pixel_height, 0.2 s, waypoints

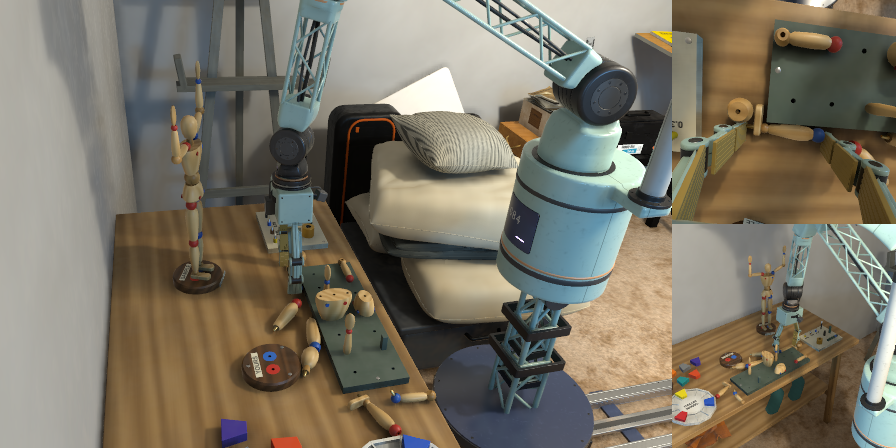R -57 865 1229, 2 100 -7, 23 -7 -97, 119. Camera 889, 3 50 86, 100 -7 0

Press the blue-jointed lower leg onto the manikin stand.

R289272024500500500460
